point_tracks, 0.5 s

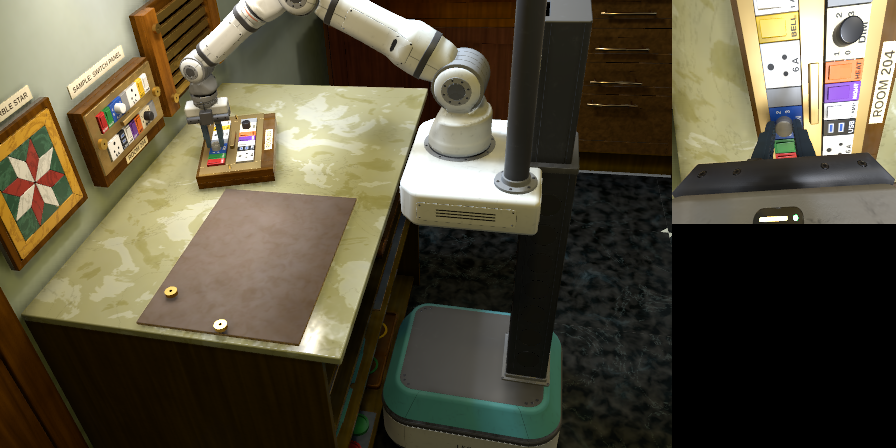R -331 -224 1782, 9 79 61, 99 -10 -1, 24. Base. Camera 940, -9 -79 -60
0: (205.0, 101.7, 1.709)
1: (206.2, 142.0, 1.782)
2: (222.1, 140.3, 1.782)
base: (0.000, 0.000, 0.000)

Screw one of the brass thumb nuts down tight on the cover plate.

0: (205.0, 101.7, 1.709)
1: (204.7, 142.3, 1.782)
2: (224.1, 140.2, 1.781)
